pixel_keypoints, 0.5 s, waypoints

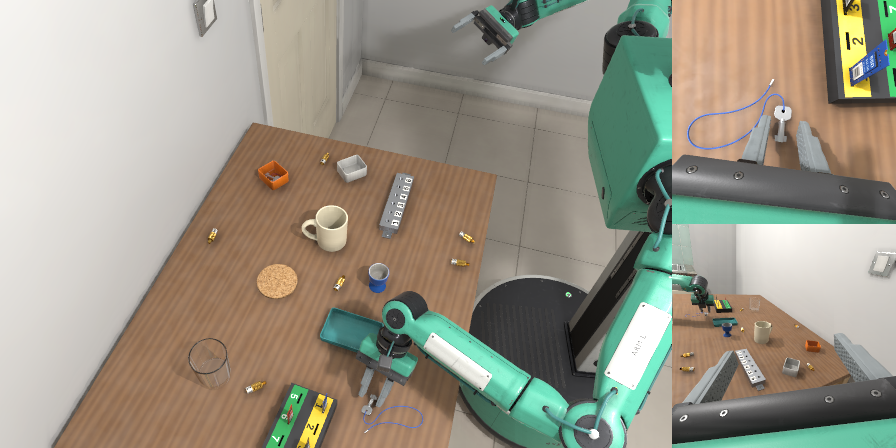R 356 -472 1469, -77 55 -34, -62 -76 19, 110. L 75 355 1165, -28 88 38, -85 -41 33, 30. Base. Camera 1162, 0 -63 -78

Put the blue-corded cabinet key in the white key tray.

R664201500 L553693515525751515546769515 B500500500
